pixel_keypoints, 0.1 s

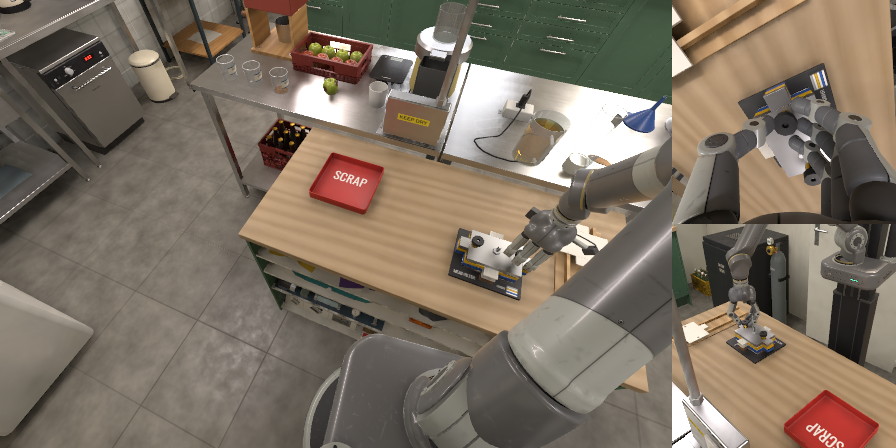R 539 83 859, 1 55 84, -77 54 -35, 28, tips 0 -24 176, 30 18 177, 0 27 179, -30 19 177. Base. Camera 1729, 0 -55 -84

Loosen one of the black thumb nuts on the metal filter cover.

R710510501689538497683548503t500502499i500500500m500498499r500499500 B500500500
